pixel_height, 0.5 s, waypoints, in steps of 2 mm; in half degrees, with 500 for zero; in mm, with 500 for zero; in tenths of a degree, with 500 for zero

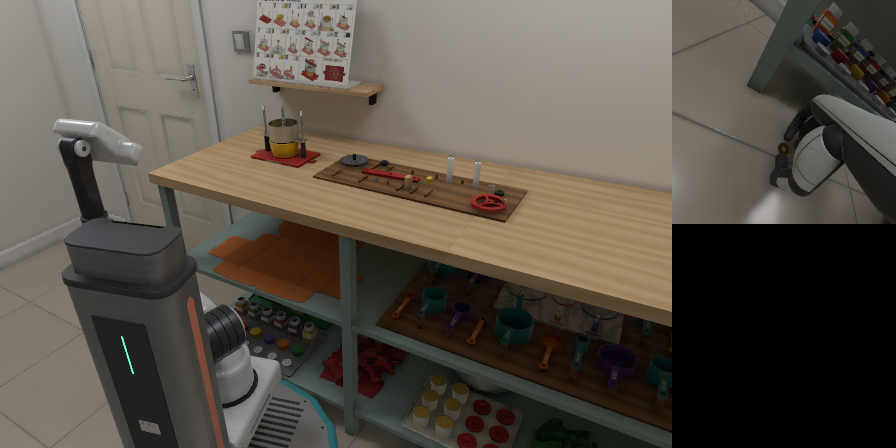R -590 1497 1429, 2 100 1, 64 -2 77, 15, tips 24 41 155, 25 93 156, 9 62 106, -14 57 94, -30 56 84. Base. Camera 1495, -1 48 88, 100 3 0

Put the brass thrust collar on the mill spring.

R198386000500500500493t500505500i500496500m500500501r500500500l501500500
